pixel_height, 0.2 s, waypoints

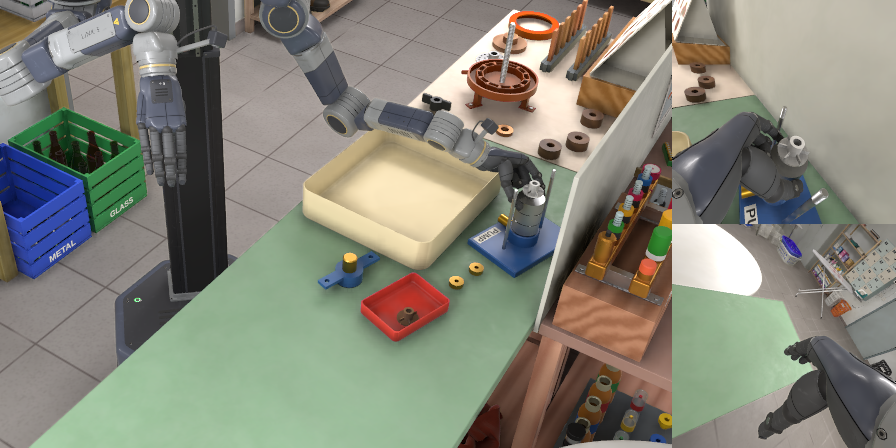R -229 874 1222, 0 100 0, 21 0 -98, 96, tips 15 -12 123, 21 106 124, 4 106 125, -13 107 122, -28 104 102. L 465 1144 1499, 49 64 -59, -77 0 -64, 39, tips 15 -10 125, 14 -82 125, 6 -45 63, -10 -43 56, -22 -42 51. Base. Camera 1268, 3 64 77, 100 -5 0

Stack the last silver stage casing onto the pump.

R174156394500500500500t500500500 L528195127500500500506t500504500i500496500m500501506r500501504l500502503 B500500500
